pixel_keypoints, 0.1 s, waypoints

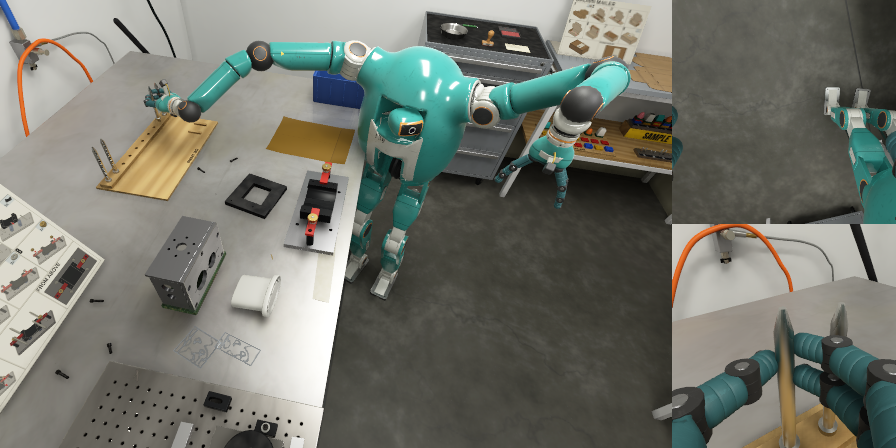R -670 -465 1378, -78 -39 50, 63 -55 55, 7, tips 0 -12 146, 12 12 146, -12 12 147. L 482 -88 943, -7 66 74, -86 -42 28, 126, tips 0 75 145, 12 -74 147, -12 -74 147. Base. Camera 1804, 8 -66 -75

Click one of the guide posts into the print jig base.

R334315493313305495318302491t500512495i500492497m500489496 L715389500662430500721464501 B500500500
